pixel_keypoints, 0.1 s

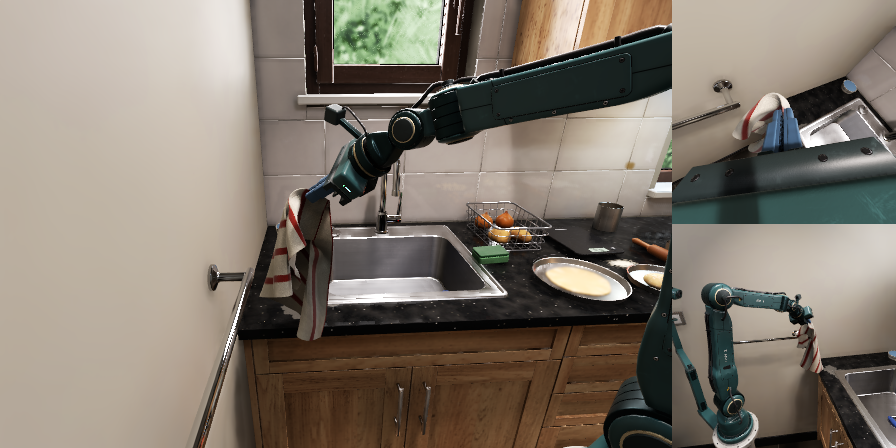R -38 -55 645, -66 35 66, 28 -70 66, 2. Camera 1404, 0 -93 -38

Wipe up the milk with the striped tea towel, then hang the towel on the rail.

R533382434477435434479424428
